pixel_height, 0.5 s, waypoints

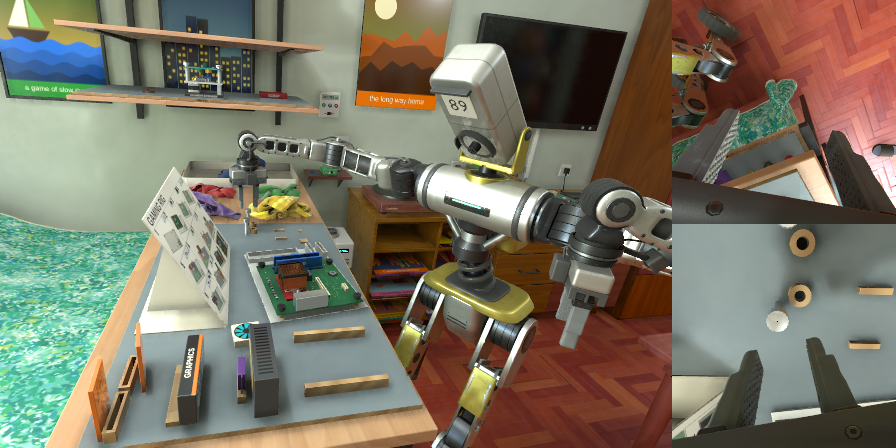R -260 429 1224, 1 100 0, 89 0 46, 36. L 400 350 521, 0 100 0, -42 0 -91, 71. Base. Camera 558, 3 36 93, 100 -8 0

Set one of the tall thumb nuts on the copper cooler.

R245207111501499501500 L566325208500500500500 B500500500
